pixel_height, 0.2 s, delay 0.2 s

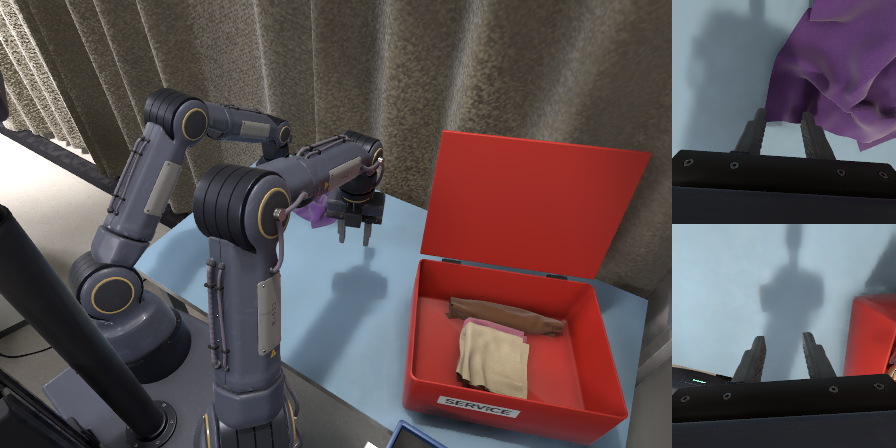R 39 682 621, -1 100 0, 98 0 -18, 41. L -158 832 920, 0 100 0, 94 -1 -35, 38. Base. Camera 868, 0 72 70, 100 0 0

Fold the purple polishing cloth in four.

R341232166500518500500 L281198026500500500500 B500500500
